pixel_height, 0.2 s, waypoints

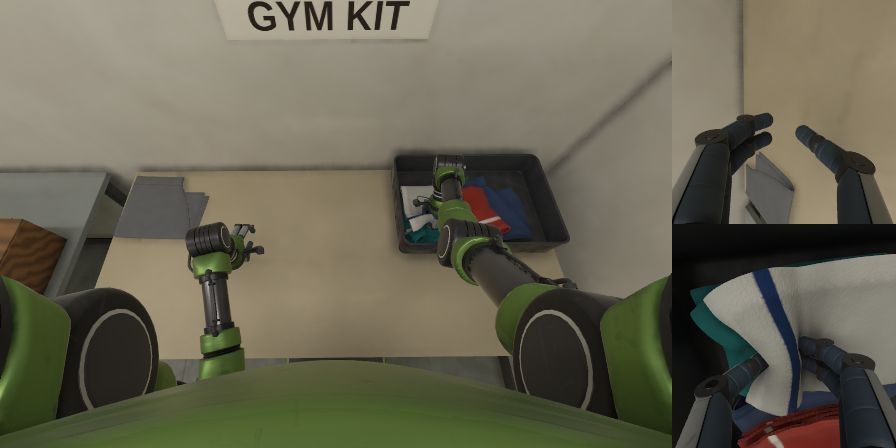R 333 911 464, 1 100 7, 0 -7 100, 28, tips 0 -21 146, 12 23 148, -12 24 147. L -265 798 341, 7 74 67, 1 67 -74, 25, tips 0 21 145, 12 -20 147, -12 -20 146. Base. Head 0 64. Camera 959, 0 90 44, 100 0 0

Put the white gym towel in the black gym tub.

R428218047500500500479t500520492i500485495m500483495 L248237161500500500499t500500500i500500500m500500500 B500500500
